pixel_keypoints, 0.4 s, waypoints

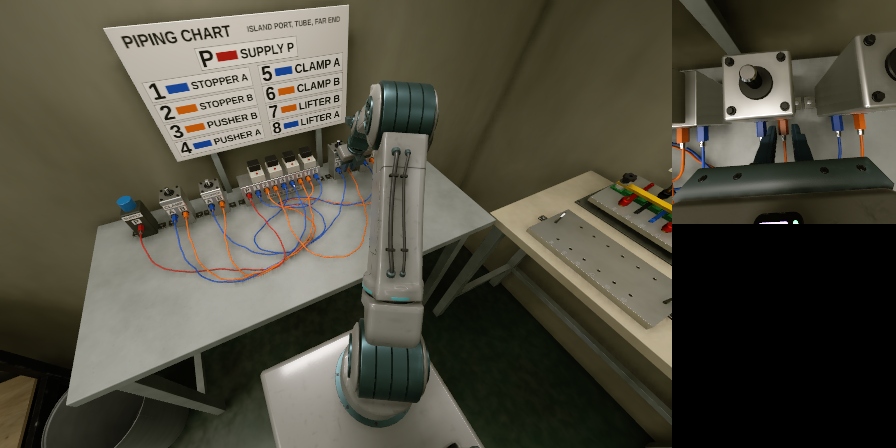R 45 -208 937, -17 32 93, 91 -32 28, 20. Base. Head -24 49. Camera 638, 0 -65 -76

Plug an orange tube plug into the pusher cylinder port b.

R520385410504420419518414424
